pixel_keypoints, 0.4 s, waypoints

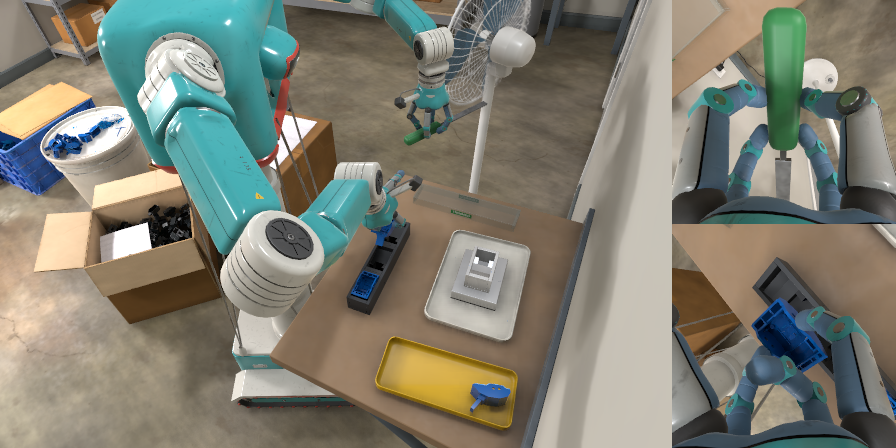R 102 -8 955, 30 29 91, -38 91 -16, 71, tips 0 -102 103, 22 0 125, 0 -17 79, -23 0 125. L 234 -239 1148, 11 69 72, -95 -14 27, 33, tips 0 22 122, 24 0 122, 0 -24 122, -23 0 122. Base. Camera 813, -10 -68 -72

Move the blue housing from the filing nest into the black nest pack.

R534468503555466503541526503t500501501i490500496m500500501r511500496 L594292500584355498599358502t501475485i463498474m505536476r534497478 B500500500
